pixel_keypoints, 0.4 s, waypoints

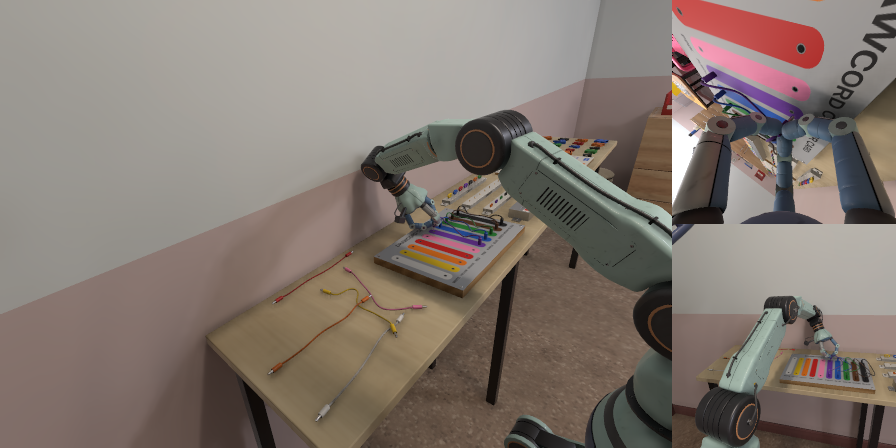R 289 1 1000, 69 65 30, -29 -12 95, 3, tips 0 -11 133, 5 3 130, -10 6 133. Base. Camera 495, -9 -90 -42

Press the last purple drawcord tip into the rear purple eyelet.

R571460502598502506595500497t500508494i500500501m509492491 B500500500
